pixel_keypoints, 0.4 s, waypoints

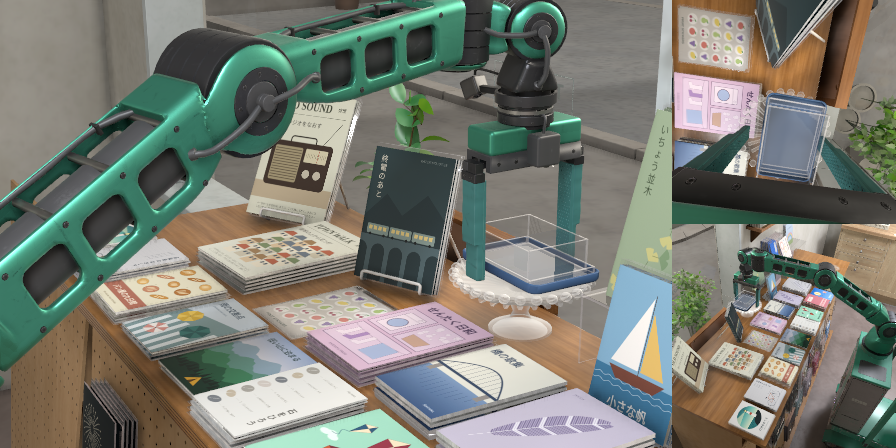R 220 40 1329, 2 95 31, 88 -17 45, 122. Camera 546, -2 -95 -31

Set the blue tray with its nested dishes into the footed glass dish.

R686372493632536493731505494
